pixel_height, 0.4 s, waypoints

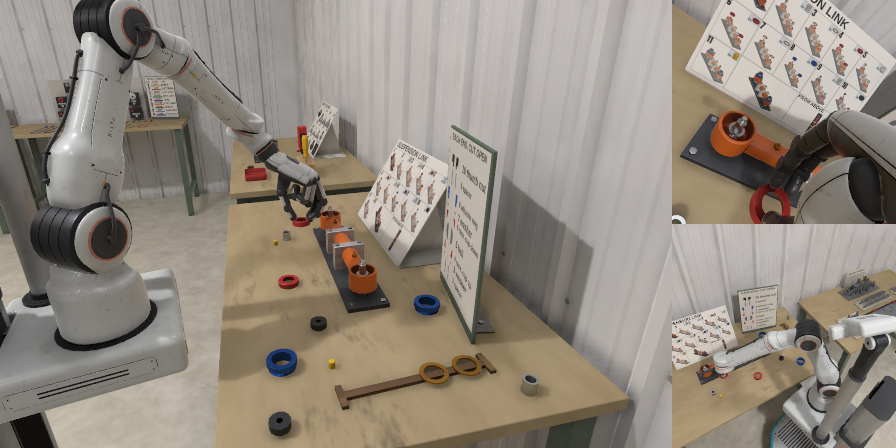R -114 433 1138, -1 100 -2, 100 1 4, 28, tips 22 44 175, 33 91 177, 9 95 177, -14 61 79, -31 60 72. Base. Camera 549, -1 38 93, 100 3 0

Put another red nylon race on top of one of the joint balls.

R322196143501500499485t501507498i500498499m500495498r500500500l501500500 B500500500
